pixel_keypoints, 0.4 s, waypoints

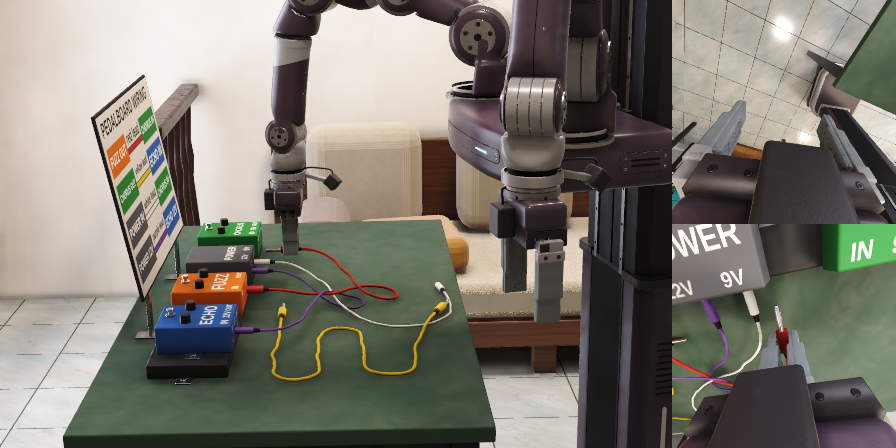R -87 44 2124, 3 96 28, 2 -28 96, 13. L 227 84 1293, 3 96 28, -20 -27 94, 94. Base. Camera 703, -3 -96 -28

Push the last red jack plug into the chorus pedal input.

R451436518453527520453522515 L693458500 B500500500
